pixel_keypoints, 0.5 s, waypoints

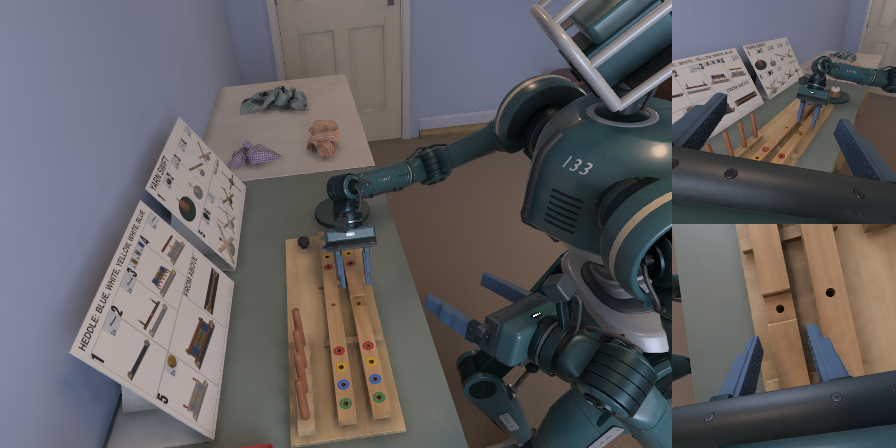R 43 126 1096, 12 99 6, -99 13 -4, 46. L 177 95 677, -60 -35 72, 79 -18 58, 110. Base. Camera 786, -8 -82 -57

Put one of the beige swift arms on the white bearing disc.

R512513503533589503504594503 B500500500
